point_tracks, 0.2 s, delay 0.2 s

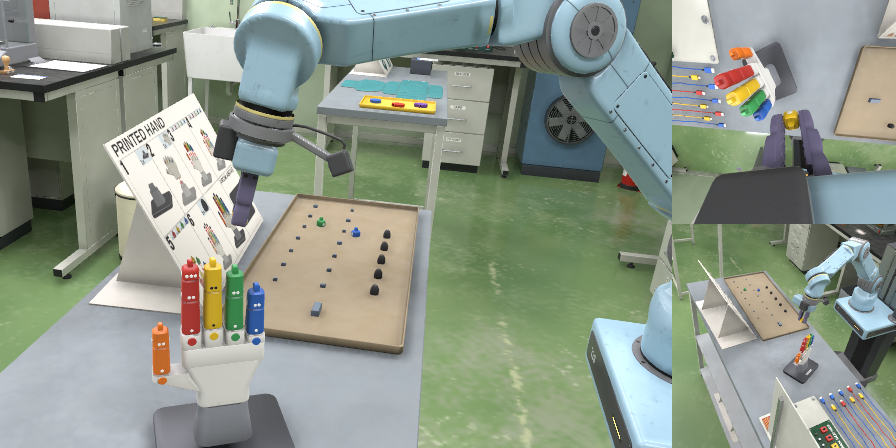R -105 -12 732, -26 91 31, -12 -35 93, 15. Base. Camera 1430, 7 -93 -37
0: (265.1, 106.6, 0.695)
1: (239.6, 217.4, 0.716)
2: (240.0, 206.8, 0.748)
base: (0.000, 0.000, 0.000)

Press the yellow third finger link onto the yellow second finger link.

0: (245.6, 114.0, 0.634)
1: (216.7, 232.7, 0.658)
2: (213.8, 225.2, 0.676)
